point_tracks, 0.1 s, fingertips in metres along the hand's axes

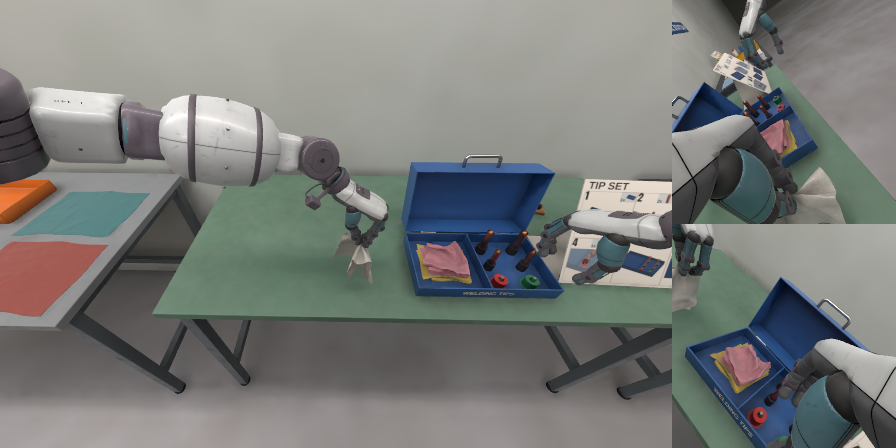R 485 82 539, 1 72 70, -31 -66 68, 55, tips 21 20 153, 30 96 155, 6 96 154. L 72 39 652, 0 72 70, -100 0 1, 0, tips 21 -46 154, 31 -62 155, 6 -60 154. Base. Head 0 44. Camera 646, 0 -72 -69
0: (604.2, 220.5, 0.456)
1: (580.1, 275.6, 0.514)
2: (547.3, 248.4, 0.565)
3 thumb: (0.021, 0.020, 0.153)
4 index: (0.030, 0.096, 0.155)
5 middle: (0.006, 0.096, 0.154)
10: (367.1, 201.9, 0.569)
11: (359.2, 238.0, 0.653)
12: (367.0, 238.1, 0.652)
13 thumb: (0.021, -0.046, 0.154)
14 index: (0.031, -0.062, 0.155)
15 middle: (0.006, -0.060, 0.154)
base: (0.000, 0.000, 0.000)
head: (0.000, 0.767)

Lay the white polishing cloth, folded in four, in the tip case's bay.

0: (604.2, 220.4, 0.456)
1: (580.0, 275.5, 0.514)
2: (547.3, 248.3, 0.565)
5 middle: (0.006, 0.096, 0.155)
10: (373.6, 200.2, 0.574)
11: (365.1, 235.9, 0.659)
12: (373.1, 235.9, 0.658)
13 thumb: (0.024, -0.073, 0.144)
14 index: (0.029, -0.046, 0.148)
15 middle: (0.007, -0.052, 0.151)
